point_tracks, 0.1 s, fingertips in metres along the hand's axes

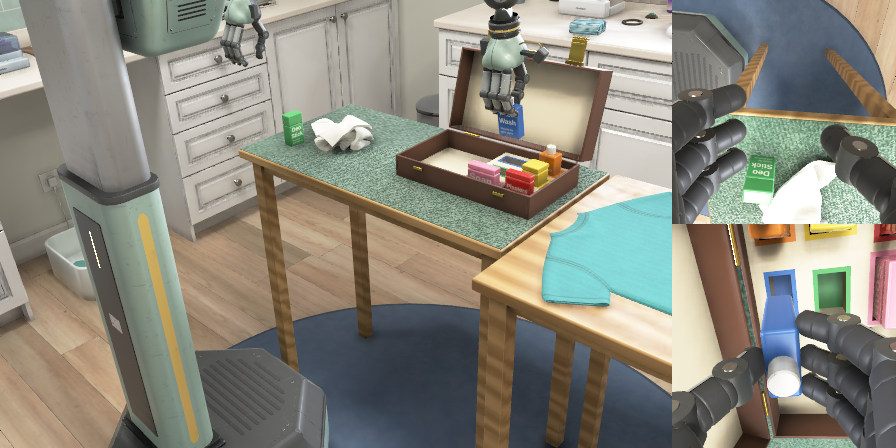R 353 -242 1401, 19 84 51, -73 46 -50, 18, tips 0 -19 145, 23 16 147, 0 16 147, -23 16 147. L -224 -434 1776, 7 87 48, 71 -38 59, 47, tips 0 33 145, 23 -31 147, 0 -32 147, -23 -31 147. Base. Camera 1462, -8 -87 -49
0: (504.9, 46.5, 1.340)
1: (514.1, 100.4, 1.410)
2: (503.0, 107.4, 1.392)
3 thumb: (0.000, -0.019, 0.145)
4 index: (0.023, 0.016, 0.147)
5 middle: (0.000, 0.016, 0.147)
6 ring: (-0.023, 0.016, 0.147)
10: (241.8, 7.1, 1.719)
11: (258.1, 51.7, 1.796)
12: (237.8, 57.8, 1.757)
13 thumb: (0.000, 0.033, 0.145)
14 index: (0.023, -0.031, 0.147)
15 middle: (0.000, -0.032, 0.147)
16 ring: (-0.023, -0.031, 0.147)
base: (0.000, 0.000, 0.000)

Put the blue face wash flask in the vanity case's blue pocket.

0: (508.7, 62.4, 1.352)
1: (515.7, 116.0, 1.420)
2: (509.3, 120.5, 1.408)
3 thumb: (0.000, -0.008, 0.141)
4 index: (0.023, 0.010, 0.144)
5 middle: (0.000, 0.012, 0.145)
6 ring: (-0.023, 0.009, 0.145)
10: (241.7, 7.0, 1.719)
11: (258.2, 51.6, 1.796)
12: (237.6, 57.8, 1.757)
14 index: (0.023, -0.032, 0.147)
16 ring: (-0.023, -0.032, 0.147)
